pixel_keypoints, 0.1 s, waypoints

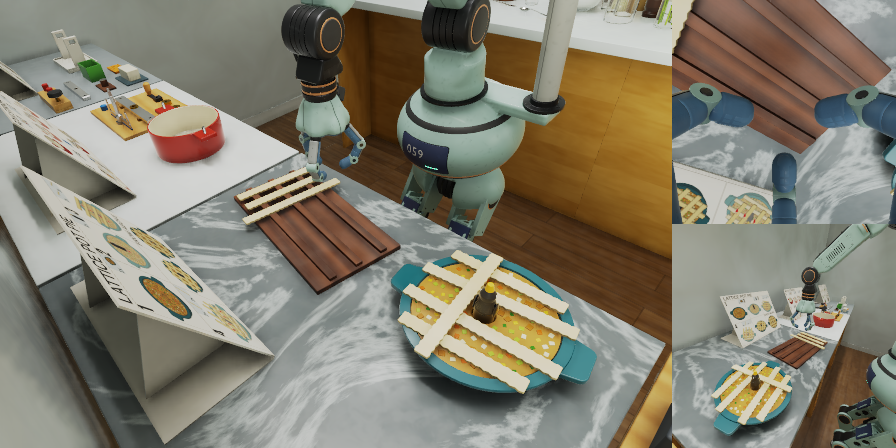R -15 -103 815, 8 76 64, 65 45 -62, 44, tips 0 -30 133, 26 15 132, -26 15 132. Base. Camera 597, -7 -77 -64

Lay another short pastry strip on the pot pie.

R465318548462393546483412544t500499500i500500500m500500500 B500500500
